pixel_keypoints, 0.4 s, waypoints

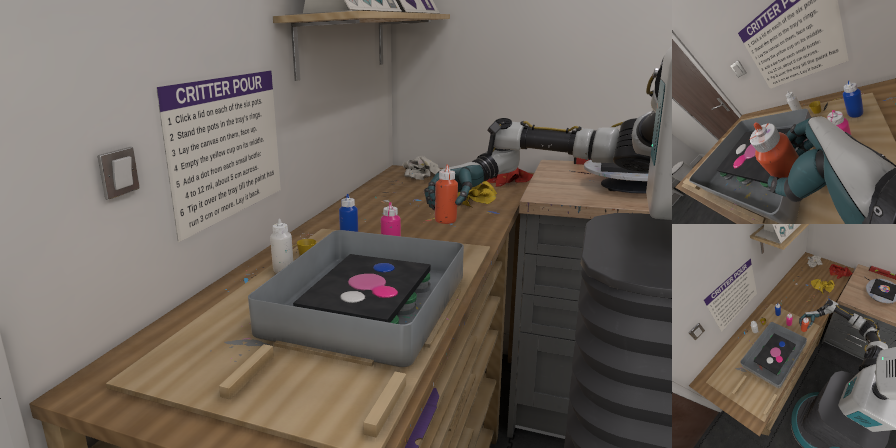R 258 -58 1344, -34 69 -64, -92 -10 38, 42, tips 15 17 124, 21 74 125, 4 75 126, -13 74 121, -28 71 109. Base. Camera 568, -4 -95 -32

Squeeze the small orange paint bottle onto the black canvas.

R587390435593454449572447431t501516498i500493499m501493499r500499500l500500500 B500500500
